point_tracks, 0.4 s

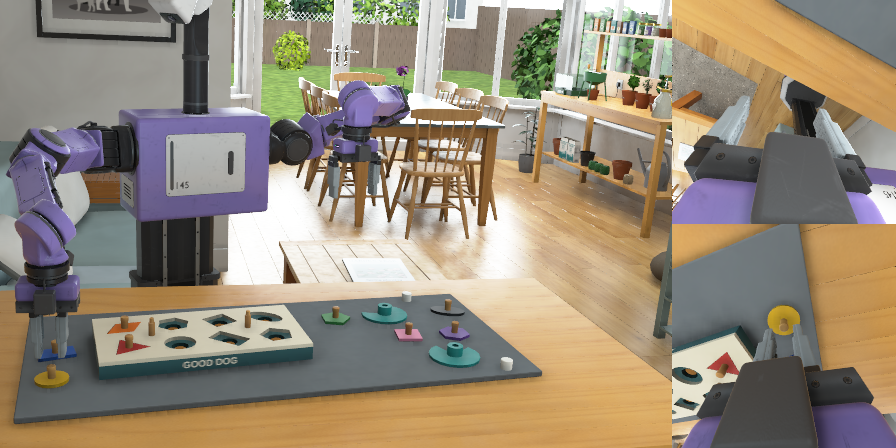R -477 208 1377, -5 96 26, -98 0 -19, 26. L 40 -77 1925, -5 96 26, -88 8 -47, 94. Base. Camera 658, 5 -96 -26
0: (46.7, 279.7, 1.345)
1: (64.0, 347.3, 1.381)
2: (34.9, 348.0, 1.372)
10: (355.0, 138.9, 1.894)
11: (330.6, 191.4, 1.898)
12: (373.0, 188.3, 1.952)
base: (0.000, 0.000, 0.000)

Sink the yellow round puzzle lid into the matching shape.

0: (46.8, 283.8, 1.347)
1: (63.8, 351.3, 1.382)
2: (34.8, 351.9, 1.374)
10: (355.1, 139.0, 1.894)
11: (330.7, 191.4, 1.898)
12: (373.0, 188.3, 1.952)
